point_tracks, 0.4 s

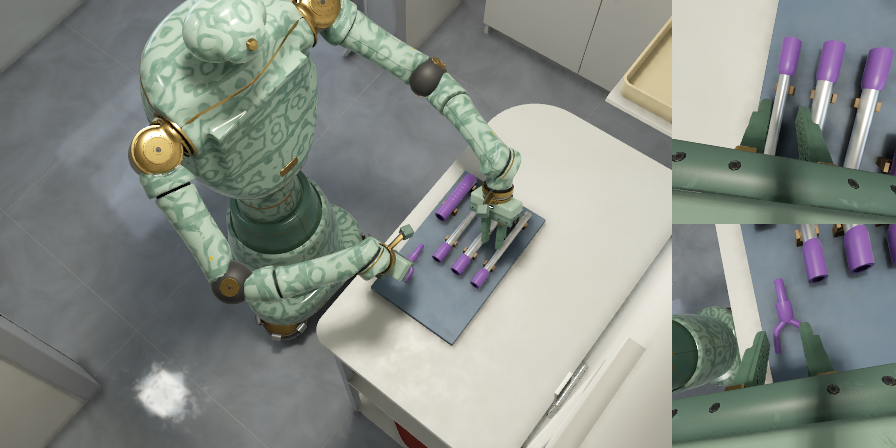R 152 83 1719, 41 5 91, 77 52 -37, 34. L 366 38 1710, 4 82 57, -71 -38 60, 28. Base. Camera 2503, -9 -43 -90
0: (381.7, 258.0, 1.610)
1: (390.5, 252.2, 1.729)
2: (408.9, 264.5, 1.709)
10: (495.8, 196.0, 1.641)
11: (482.9, 235.1, 1.724)
12: (500.0, 243.2, 1.696)
base: (0.000, 0.000, 0.000)

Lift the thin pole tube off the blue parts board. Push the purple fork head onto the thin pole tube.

0: (389.7, 256.8, 1.648)
1: (398.0, 251.3, 1.767)
2: (416.1, 263.3, 1.746)
10: (499.6, 206.3, 1.672)
11: (486.7, 244.3, 1.754)
12: (503.6, 252.4, 1.726)
